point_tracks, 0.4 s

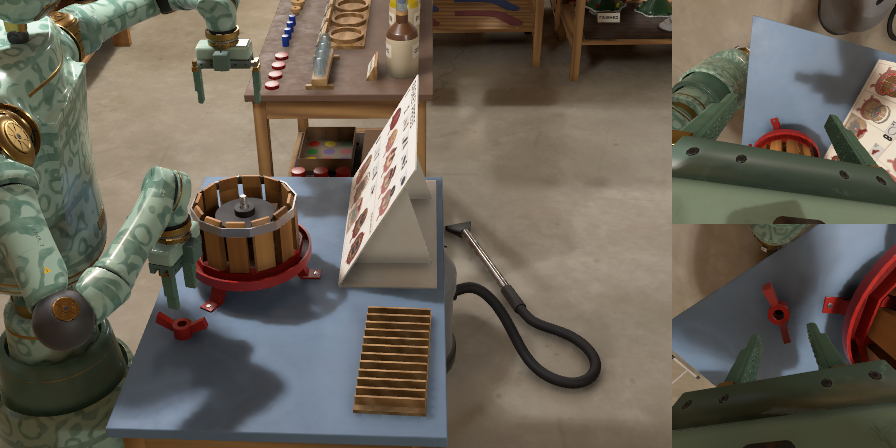R -277 122 1742, 5 85 53, 33 -51 79, 56. L -227 -270 2056, 4 85 53, 100 1 -9, 110. Base. Camera 1915, -4 -84 -53
0: (172.0, 234.6, 1.679)
1: (171.4, 302.9, 1.712)
2: (190.8, 278.9, 1.773)
10: (222.5, 42.3, 1.992)
11: (258.5, 95.7, 2.050)
12: (198.3, 95.8, 2.062)
base: (0.000, 0.000, 0.000)

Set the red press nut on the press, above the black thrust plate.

0: (170.4, 250.3, 1.690)
1: (171.7, 318.1, 1.722)
2: (187.2, 293.2, 1.784)
10: (222.5, 42.3, 1.992)
11: (258.6, 95.6, 2.050)
12: (198.3, 95.7, 2.062)
